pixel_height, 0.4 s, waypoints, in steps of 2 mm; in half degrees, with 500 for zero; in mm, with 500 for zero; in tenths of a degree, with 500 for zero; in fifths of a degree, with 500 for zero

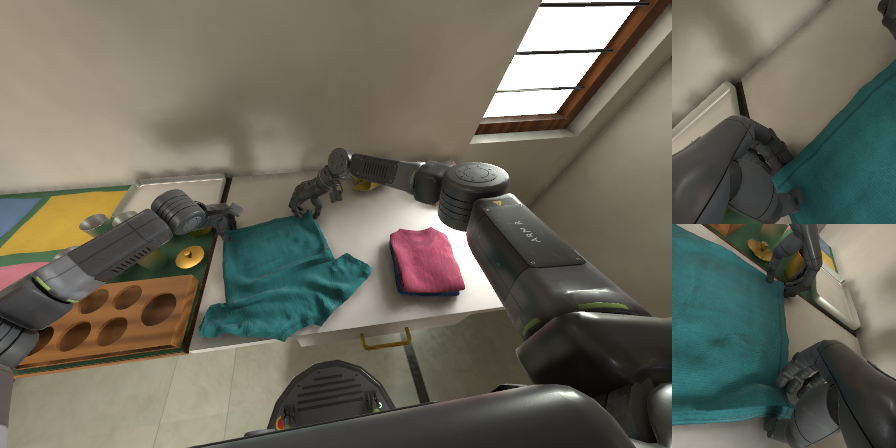R -90 534 482, -6 100 0, -100 -6 4, 33, tips 15 21 125, 21 68 125, 4 70 125, -13 69 122, -28 71 109. L -314 535 410, 1 100 -3, 14 -3 -99, 29, tips 15 -24 124, 21 -70 126, 4 -68 125, -12 -68 122, -28 -70 109. Base. Head -8 48. Camera 1380, 0 77 64, 100 -1 0

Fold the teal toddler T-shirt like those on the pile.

R304215422500500501486t500508499i500492500m500494500r500492500l500491500 L229234422499500500487t500496500i500510500m500508500r500508500l500508500 B500500500
